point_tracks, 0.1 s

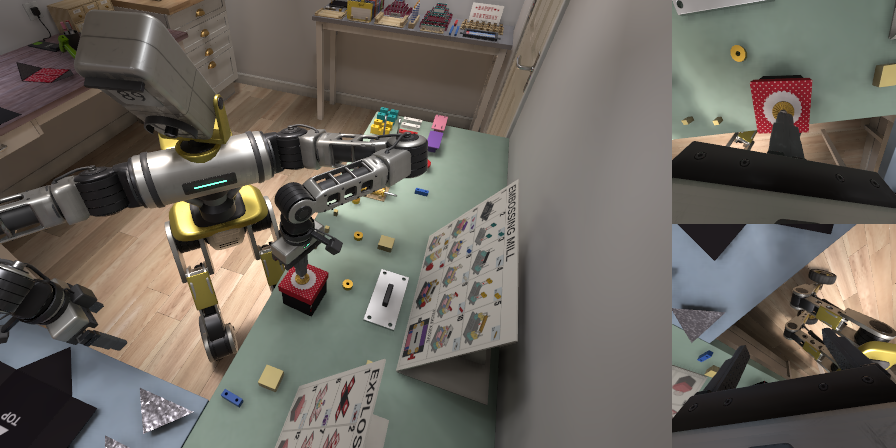R -452 198 693, 19 50 85, -71 -52 47, 102. L -79 105 802, -2 69 72, -66 54 -53, 0. Base. Camera 774, 2 -69 -72
0: (52.1, 305.5, 0.591)
1: (118.4, 344.9, 0.664)
2: (93.1, 304.4, 0.721)
10: (297.0, 233.9, 0.715)
11: (297.0, 271.7, 0.796)
12: (303.3, 266.4, 0.807)
base: (0.000, 0.000, 0.000)

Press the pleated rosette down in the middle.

0: (52.0, 305.7, 0.591)
1: (118.4, 345.0, 0.664)
2: (93.0, 304.5, 0.721)
10: (297.9, 237.6, 0.722)
11: (297.7, 274.6, 0.804)
12: (303.9, 269.3, 0.815)
base: (0.000, 0.000, 0.001)
